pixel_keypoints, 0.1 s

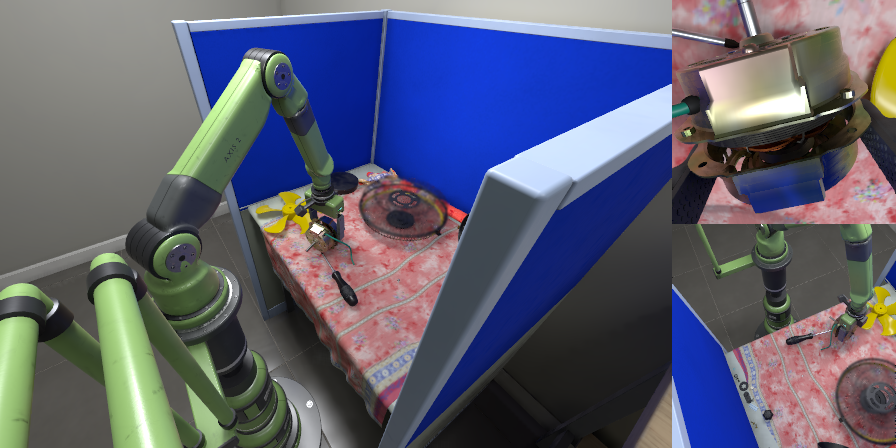R -26 16 889, 7 70 71, -79 -39 46, 92. Camera 646, 0 -76 -65

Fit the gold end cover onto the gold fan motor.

R486464499503517501478498496
